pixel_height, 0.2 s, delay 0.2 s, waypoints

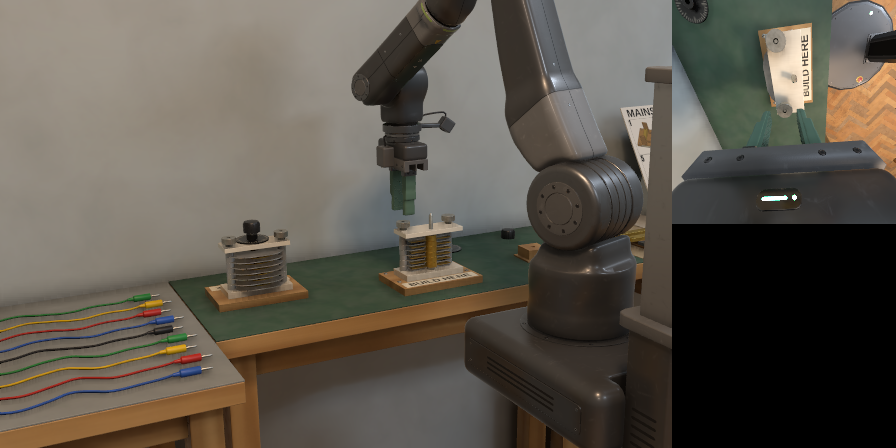R 112 345 1479, 0 100 0, 37 0 -93, 36. Base. Camera 494, -1 25 97, 100 3 0

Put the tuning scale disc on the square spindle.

R415188168500435500497 B501500500
